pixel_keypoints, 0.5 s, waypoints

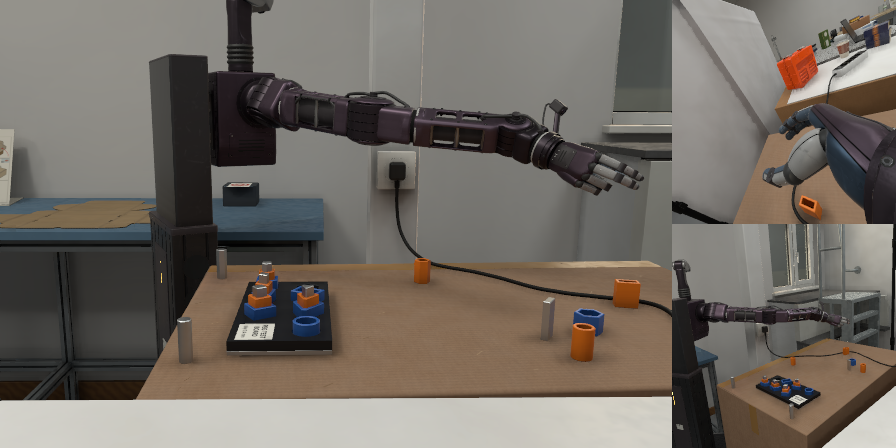R 470 -74 967, 90 43 0, -10 19 -98, 51, tips 12 8 104, 20 71 105, 5 71 106, -8 34 55, -18 33 50. Base. Camera 321, 1 -98 -19

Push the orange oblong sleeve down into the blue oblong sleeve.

R715498524772537526788554523t500500500i500501500r500500500l500500500 B500500500
